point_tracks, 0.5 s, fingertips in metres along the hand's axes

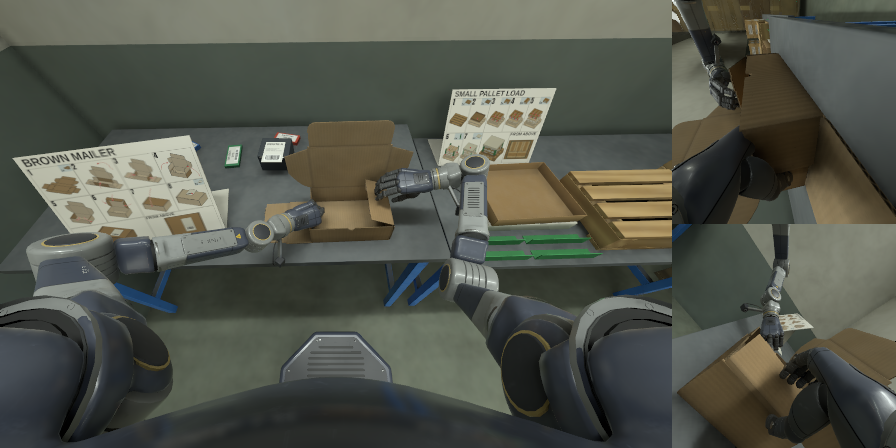R 160 -81 697, -51 27 82, -86 -11 -50, 52, tips 15 14 124, 21 81 126, 4 80 125, -12 81 122, -27 83 109. L -81 -44 752, 1 -39 92, -99 9 5, 0, tips 13 -41 123, 23 -53 125, 6 -54 124, -10 -43 56, -22 -42 51. Base. Head 0 57. Camera 647, 0 -54 -84
0: (417.7, 180.8, 0.600)
1: (394.6, 198.9, 0.716)
2: (377.5, 195.0, 0.679)
3 thumb: (0.015, 0.014, 0.124)
4 index: (0.021, 0.081, 0.126)
5 middle: (0.004, 0.080, 0.125)
6 ring: (-0.012, 0.081, 0.122)
7 little: (-0.027, 0.083, 0.109)
10: (306.4, 223.8, 0.641)
11: (308.0, 210.1, 0.752)
12: (313.9, 209.5, 0.751)
13 thumb: (0.013, -0.041, 0.123)
14 index: (0.023, -0.053, 0.125)
15 middle: (0.006, -0.054, 0.124)
16 ring: (-0.010, -0.043, 0.056)
17 little: (-0.022, -0.042, 0.051)
base: (0.000, 0.000, 0.000)
head: (-0.001, 1.000)

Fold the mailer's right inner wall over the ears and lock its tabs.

0: (406.1, 191.3, 0.620)
1: (386.8, 203.8, 0.737)
2: (373.0, 202.4, 0.714)
3 thumb: (0.015, 0.022, 0.124)
4 index: (0.021, 0.077, 0.125)
5 middle: (0.004, 0.078, 0.125)
6 ring: (-0.012, 0.074, 0.122)
7 little: (-0.027, 0.076, 0.109)
10: (306.9, 226.1, 0.648)
11: (308.4, 211.7, 0.759)
12: (314.3, 211.2, 0.758)
13 thumb: (0.019, -0.069, 0.110)
14 index: (0.020, -0.040, 0.119)
15 middle: (0.005, -0.042, 0.117)
16 ring: (-0.011, -0.043, 0.056)
17 little: (-0.021, -0.042, 0.051)
base: (0.000, 0.000, -0.001)
